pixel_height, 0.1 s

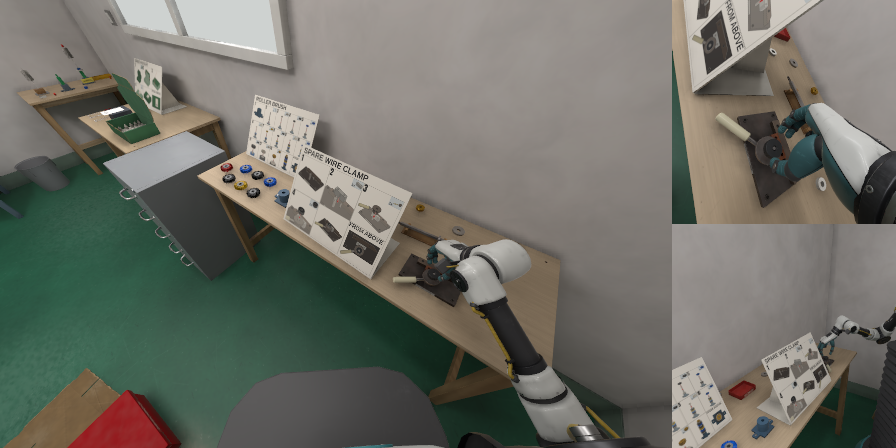R 293 567 343, 0 100 0, -13 0 99, 42, tips 15 18 124, 23 75 125, 6 75 125, -10 40 66, -21 39 60. Base. Camera 656, 0 74 68, 100 0 0

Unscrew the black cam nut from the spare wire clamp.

R436268085t500500500i500500500m500500500r500500500l501499499 B500500500
